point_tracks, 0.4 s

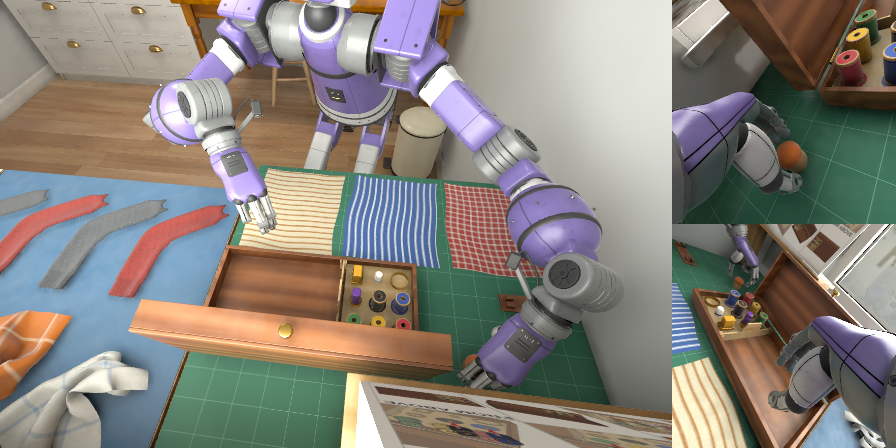R -141 -13 598, 8 70 71, 48 60 -64, 35, tips 15 22 124, 23 72 126, 6 72 125, -10 40 66. L 248 247 544, -2 61 79, 72 -54 43, 50, tips 15 -14 124, 24 -79 125, 6 -79 125, -10 -40 66. Base. Camera 1379, 0 -59 -81
0: (243.3, 164.2, 0.513)
1: (256.9, 208.1, 0.616)
2: (266.2, 224.9, 0.580)
3: (0.015, 0.022, 0.124)
4: (0.023, 0.072, 0.126)
5: (0.006, 0.072, 0.125)
6: (-0.010, 0.040, 0.066)
10: (508.9, 343.4, 0.449)
11: (487.3, 349.7, 0.559)
12: (466.2, 379.4, 0.529)
13: (0.015, -0.014, 0.124)
14: (0.024, -0.079, 0.125)
15: (0.006, -0.079, 0.125)
16: (-0.010, -0.040, 0.066)
base: (0.000, 0.000, 0.000)

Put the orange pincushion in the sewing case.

0: (243.3, 164.2, 0.513)
1: (256.9, 208.2, 0.616)
2: (266.2, 224.9, 0.580)
4: (0.024, 0.072, 0.126)
5: (0.006, 0.071, 0.125)
10: (508.7, 343.2, 0.449)
11: (485.7, 351.9, 0.557)
12: (468.0, 376.8, 0.531)
13: (0.015, -0.020, 0.124)
14: (0.024, -0.074, 0.125)
15: (0.006, -0.074, 0.125)
